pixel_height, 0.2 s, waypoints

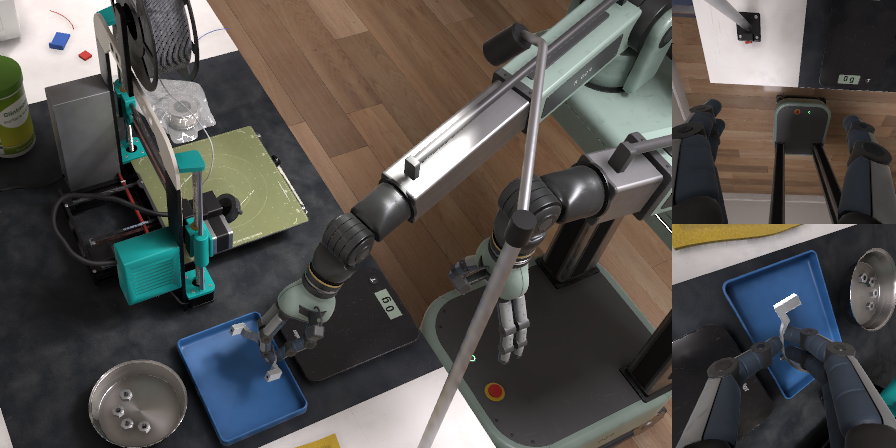R 32 1235 707, -38 88 -29, -90 -42 -7, 0, tips 0 -10 145, 12 7 146, -12 7 146. L 326 1057 690, 0 100 0, -46 0 89, 126, tips 0 75 145, 12 -74 147, -12 -74 147. Camera 1309, 8 78 62, 99 -10 0

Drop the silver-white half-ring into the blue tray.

R258364065488518506500t500514493i500489494m500488494 L482310252
